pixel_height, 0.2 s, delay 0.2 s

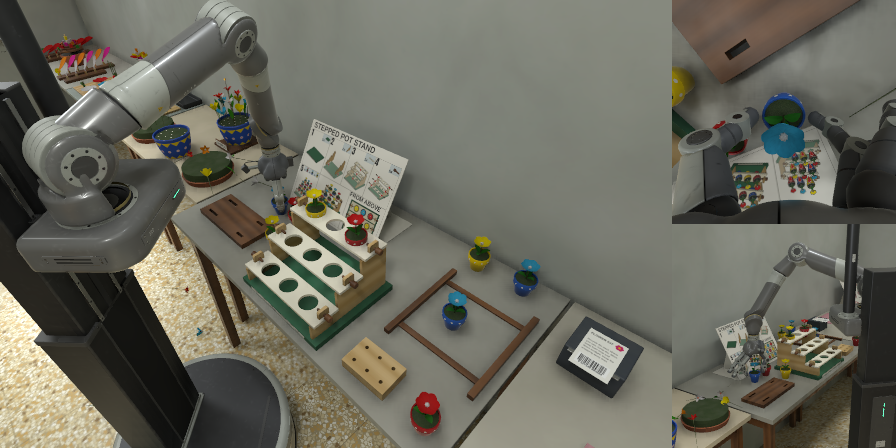R -245 795 1135, 0 100 0, -20 0 98, 68, tips 0 -47 176, 30 124 157, 0 44 178, -30 125 157. Base. Camera 856, -4 63 78, 100 6 0

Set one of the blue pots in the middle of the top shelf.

R278197061500500500484t500511500i500500500m500489500r500500500 B500500500
